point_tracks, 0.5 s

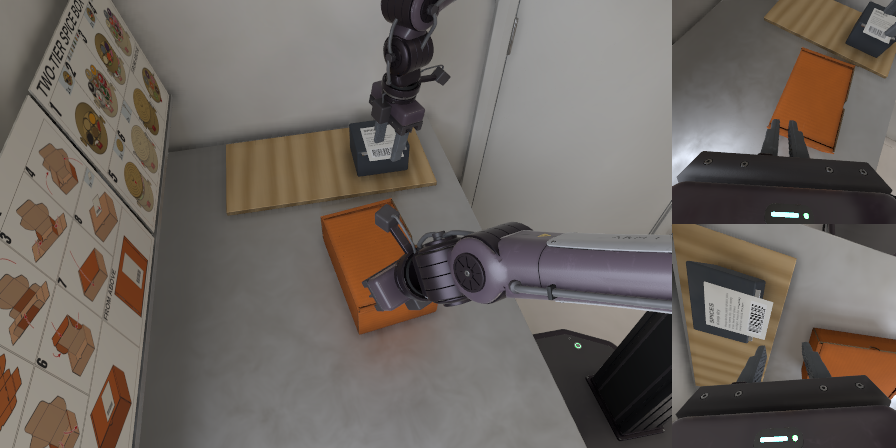R 104 -158 979, -9 65 76, 50 69 -53, 50. L 69 87 755, -30 16 94, 82 -45 34, 12. Base. Camera 1653, -5 -66 -75
0: (397.6, 94.1, 0.889)
1: (377.3, 134.4, 0.998)
2: (396.6, 155.4, 0.961)
10: (414.5, 274.1, 0.642)
11: (387.5, 273.9, 0.761)
12: (371.2, 284.0, 0.750)
base: (0.000, 0.000, 0.000)

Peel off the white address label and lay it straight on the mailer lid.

0: (387.3, 82.5, 0.919)
1: (380.2, 115.9, 1.038)
2: (387.2, 140.0, 1.000)
10: (414.5, 274.2, 0.643)
11: (387.5, 273.9, 0.761)
12: (371.2, 284.0, 0.750)
